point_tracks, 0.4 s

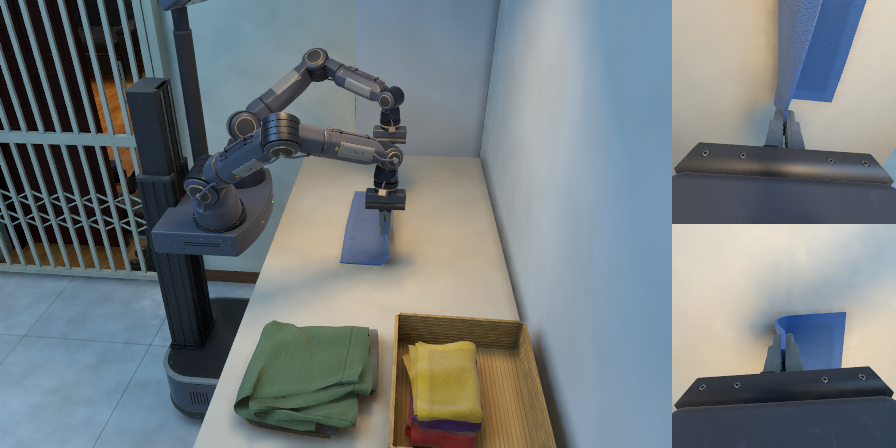R 139 17 1614, 0 91 42, -99 -4 10, 3. L 183 -222 1958, 1 85 52, -99 -5 9, 3. Base. Camera 973, -1 -85 -52
0: (384.9, 190.2, 1.563)
1: (387.5, 229.2, 1.613)
2: (379.4, 228.9, 1.615)
10: (388.9, 127.0, 1.895)
11: (384.2, 159.3, 1.959)
12: (390.8, 159.5, 1.957)
base: (0.000, 0.000, 0.000)

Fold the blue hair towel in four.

0: (381.7, 190.8, 1.564)
1: (385.0, 229.6, 1.615)
2: (377.9, 229.4, 1.617)
10: (385.7, 127.5, 1.898)
11: (382.6, 159.8, 1.961)
12: (388.4, 159.9, 1.959)
